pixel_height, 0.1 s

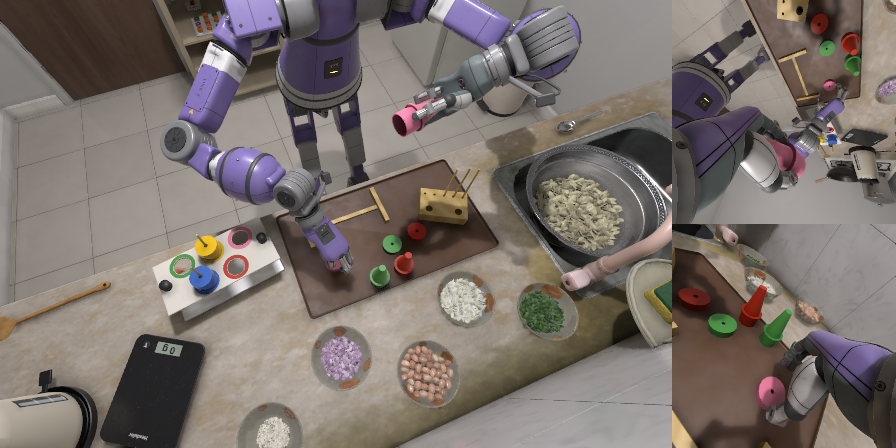R -17 798 304, 0 100 -1, 65 0 -76, 64, tips 15 7 124, 23 86 126, 6 86 126, -10 40 66. L 125 456 422, -88 3 -47, 21 -86 -46, 33, tips 15 -22 124, 24 -70 125, 7 -71 125, -10 -42 56. Base. Camera 855, -2 90 44, 100 2 0

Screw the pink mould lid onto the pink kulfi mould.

R334254054500500500501t500500500i500500500m500500500r500500500 L412118399500500500485t504471491i497514496m499516495r500499500 B500500500
